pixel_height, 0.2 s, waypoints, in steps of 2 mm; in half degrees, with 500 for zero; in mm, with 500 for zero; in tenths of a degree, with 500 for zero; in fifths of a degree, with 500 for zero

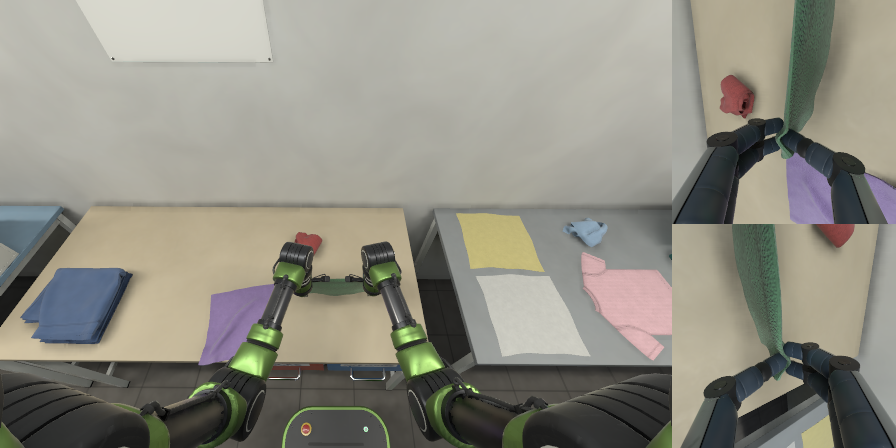R 113 866 440, 0 87 50, -1 -50 87, 0, tips 0 -6 141, 12 8 145, -12 8 144. L -103 866 437, 1 87 49, 2 49 -87, 0, tips 0 6 141, 12 -9 144, -12 -9 144. Base. Head 0 52. Camera 1797, 0 78 62, 100 0 0

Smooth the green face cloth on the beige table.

R368278466t500518490i500483491m500483492 L305279465t500482490i500517491m500517492 B500500500 E501500
